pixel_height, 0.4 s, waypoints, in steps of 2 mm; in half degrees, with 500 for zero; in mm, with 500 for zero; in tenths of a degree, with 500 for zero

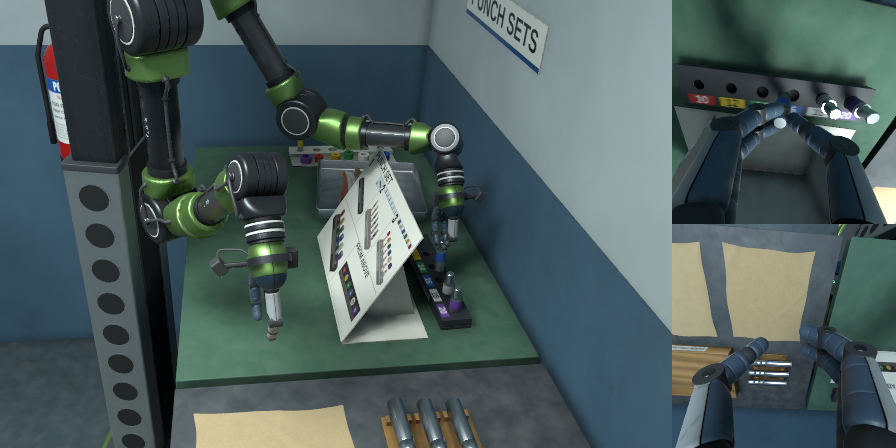R -78 701 841, 0 100 0, -29 0 96, 34, tips 0 -26 146, 12 25 147, -12 25 147. L 288 852 1329, -1 100 0, 20 0 -98, 4, tips 0 10 145, 12 -9 146, -12 -12 147. Base. Camera 1798, 2 52 85, 100 -4 0

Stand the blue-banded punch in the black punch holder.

R267320548500500500501t500500500i500500500m500500500 L445248470500505500496t500488495i500508496m500515493 B500500500
